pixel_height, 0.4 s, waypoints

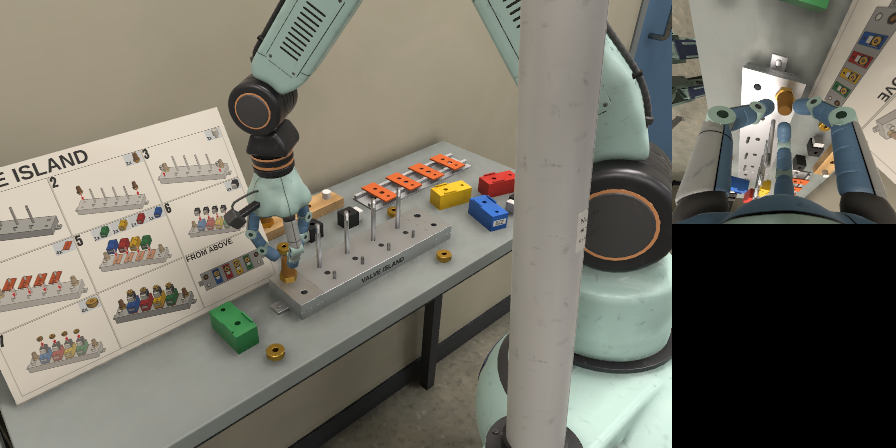R -91 503 708, 5 100 3, -41 -1 91, 26, tips 0 -21 146, 18 10 146, -18 11 146. Base. Camera 586, -2 54 84, 100 3 0

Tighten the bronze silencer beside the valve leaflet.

R286251083495399497501t500501500i500500500m500500500 B500500500
